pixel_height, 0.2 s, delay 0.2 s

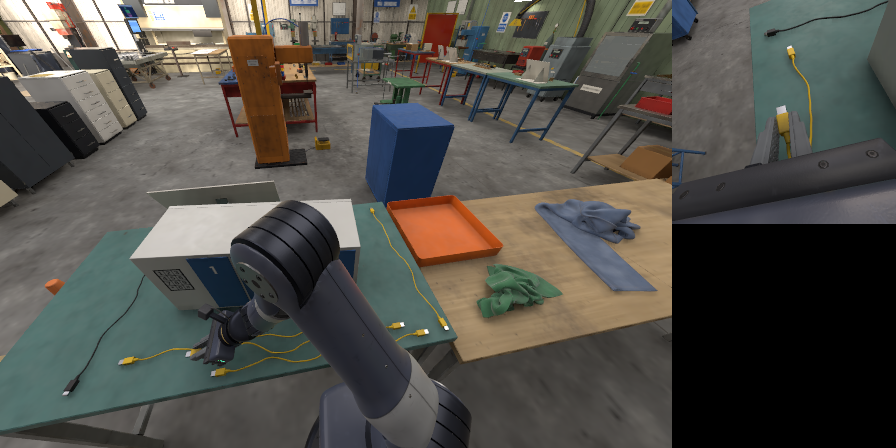R -355 631 208, -81 57 -15, -18 0 98, 15. Base. Head -4 42. Camera 707, 0 67 74, 100 0 0

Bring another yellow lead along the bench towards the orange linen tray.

R205326164500509500485 B500500500
